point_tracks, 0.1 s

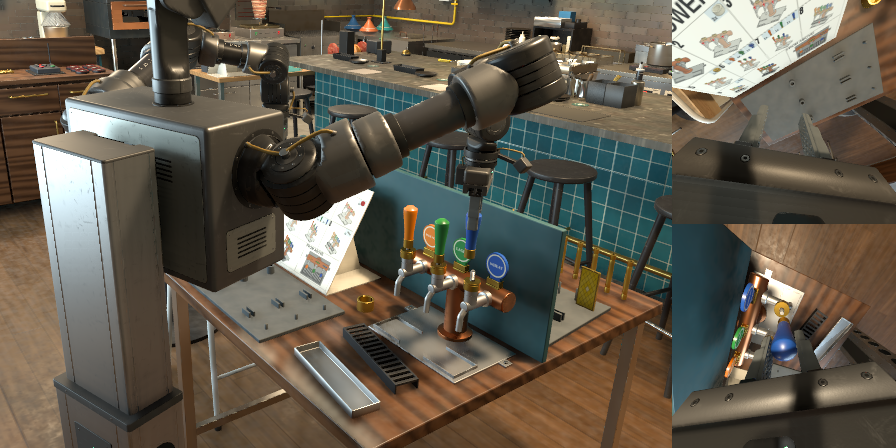R 282 -6 1354, -3 93 36, -31 33 -89, 30. L -162 -155 1792, -2 93 36, -10 36 -93, 44. Base. Camera 817, 2 -93 -36
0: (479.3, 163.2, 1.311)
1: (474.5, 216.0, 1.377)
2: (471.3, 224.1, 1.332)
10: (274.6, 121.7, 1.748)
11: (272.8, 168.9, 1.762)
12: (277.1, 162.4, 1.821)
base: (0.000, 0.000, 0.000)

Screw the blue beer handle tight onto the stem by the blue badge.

0: (483.5, 168.0, 1.314)
1: (478.1, 221.1, 1.375)
2: (476.8, 228.1, 1.338)
10: (274.4, 121.8, 1.749)
11: (272.6, 168.9, 1.763)
12: (277.0, 162.4, 1.822)
